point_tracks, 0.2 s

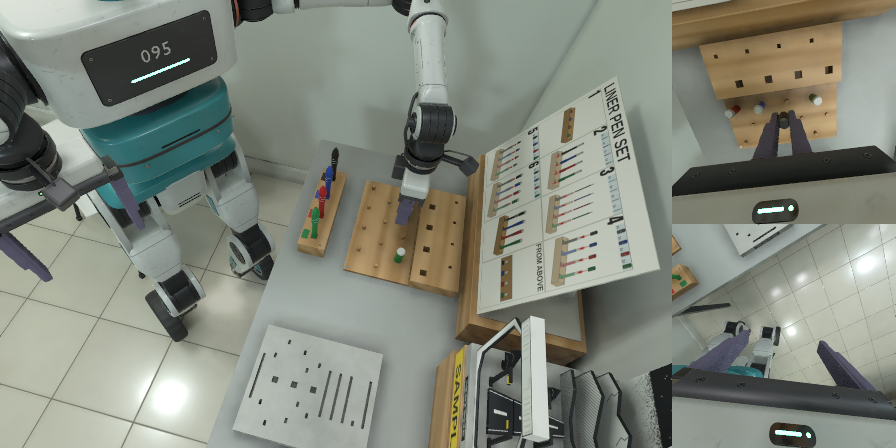R -357 30 619, -7 55 83, -75 52 -41, 128. L 144 -20 914, -7 56 82, -24 79 -56, 18. Base. Camera 817, 7 -55 -83
0: (50.9, 193.2, 0.519)
1: (138.3, 217.5, 0.649)
2: (38.1, 272.0, 0.588)
10: (413.8, 177.4, 0.815)
11: (400.3, 220.4, 0.904)
12: (402.9, 206.8, 0.925)
base: (0.000, 0.000, 0.000)

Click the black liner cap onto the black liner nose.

0: (50.9, 193.0, 0.519)
1: (138.3, 217.4, 0.649)
2: (38.1, 271.8, 0.588)
10: (399.9, 155.0, 0.807)
11: (387.9, 197.1, 0.901)
12: (389.5, 190.0, 0.912)
